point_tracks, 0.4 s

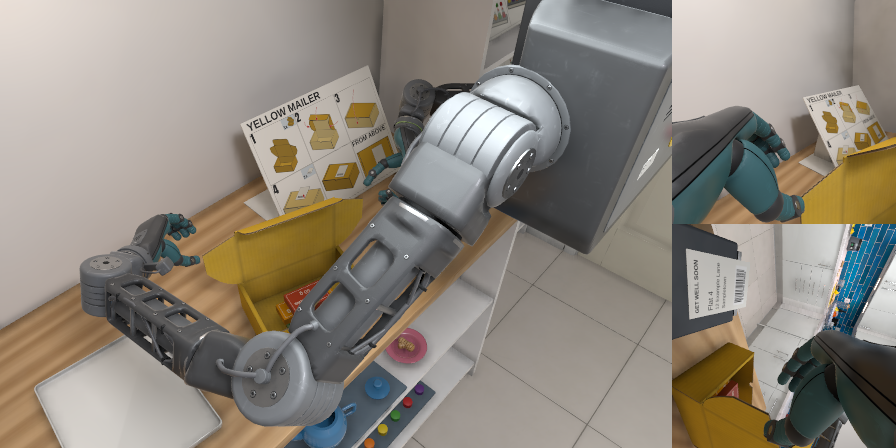R 88 -73 1145, -78 63 -1, 55 67 -51, 44, tips 15 18 124, 21 76 125, 4 76 126, -13 77 122. L -269 39 1000, 44 24 86, 29 88 -39, 44, tips 15 -18 124, 21 -77 125, 4 -77 125, -13 -77 122. Base. Camera 1794, -1 -74 -68
0: (420.4, 153.4, 1.147)
1: (367.8, 179.3, 1.161)
2: (385.4, 198.4, 1.129)
3: (0.015, 0.018, 0.124)
4: (0.021, 0.076, 0.125)
5: (0.004, 0.076, 0.126)
6: (-0.013, 0.077, 0.122)
10: (140.9, 229.1, 0.896)
11: (193.0, 259.5, 0.987)
12: (186.7, 228.8, 1.012)
13: (0.015, -0.018, 0.124)
14: (0.021, -0.077, 0.125)
15: (0.004, -0.077, 0.125)
16: (-0.013, -0.077, 0.122)
base: (0.000, 0.000, 0.000)

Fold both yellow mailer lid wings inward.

0: (411.6, 158.7, 1.148)
1: (360.9, 186.7, 1.159)
2: (375.5, 202.6, 1.133)
3: (0.015, 0.023, 0.124)
4: (0.021, 0.071, 0.125)
5: (0.004, 0.070, 0.126)
6: (-0.013, 0.072, 0.122)
10: (147.9, 234.9, 0.900)
11: (198.0, 261.3, 0.995)
12: (192.2, 236.2, 1.015)
13: (0.015, -0.024, 0.124)
14: (0.021, -0.072, 0.125)
15: (0.004, -0.072, 0.125)
16: (-0.013, -0.072, 0.122)
